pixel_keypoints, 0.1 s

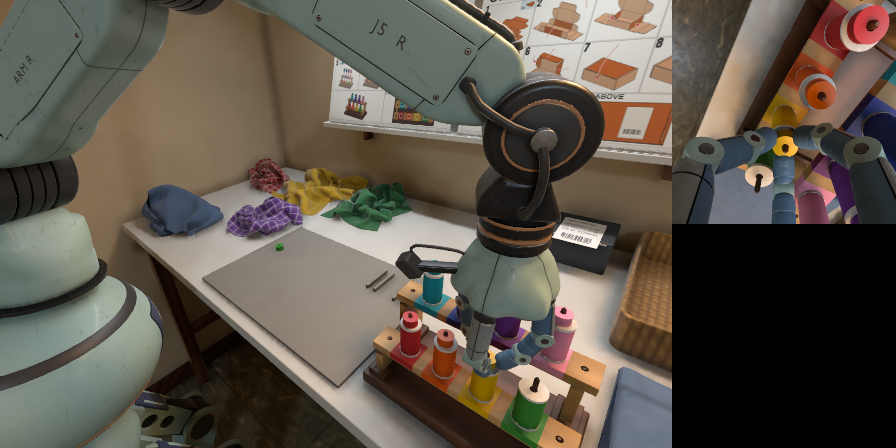R 171 147 368, 8 89 46, 69 -38 62, 15, tips 0 -15 146, 15 8 146, -12 7 146. Base. Camera 1228, -8 -89 -46

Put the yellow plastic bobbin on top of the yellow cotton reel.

R668562501646702513654685489t500500499i499500500m501500500 B500500500
